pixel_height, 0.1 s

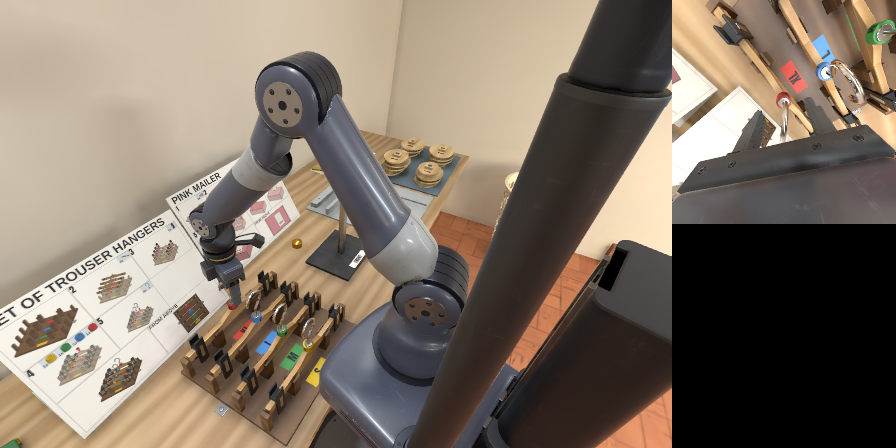R -235 631 547, 0 100 1, 65 1 -76, 59. Base. Camera 776, 2 60 80, 100 -4 0

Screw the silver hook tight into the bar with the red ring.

R229291146501441500500
